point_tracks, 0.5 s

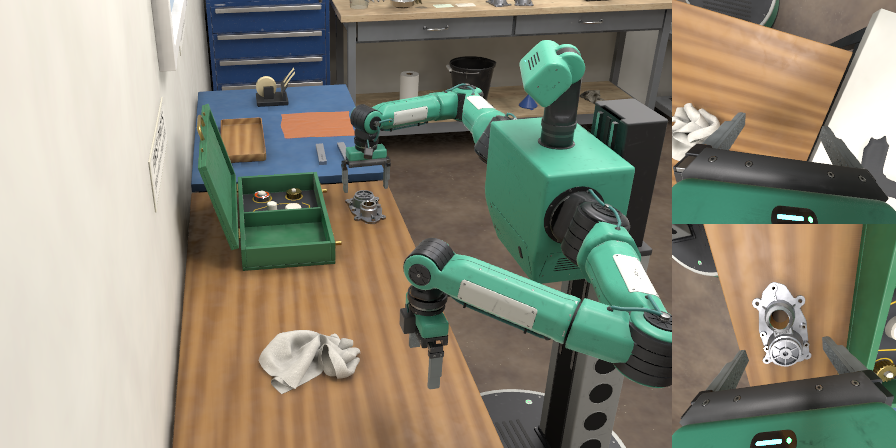R 87 -112 2261, 1 88 48, -98 11 -18, 110. L 161 250 1410, 1 88 48, 19 47 -86, 110. Base. Camera 1064, -1 -88 -48
0: (365.2, 147.2, 2.203)
1: (386.1, 182.8, 2.273)
2: (343.1, 187.2, 2.249)
10: (425.9, 305.6, 1.352)
11: (433.6, 382.8, 1.353)
12: (412.9, 338.5, 1.466)
base: (0.000, 0.000, 0.000)

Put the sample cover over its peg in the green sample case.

0: (365.1, 151.8, 2.210)
1: (386.2, 187.0, 2.279)
2: (343.3, 191.7, 2.256)
10: (425.8, 305.9, 1.352)
11: (433.4, 383.0, 1.354)
12: (412.8, 338.8, 1.466)
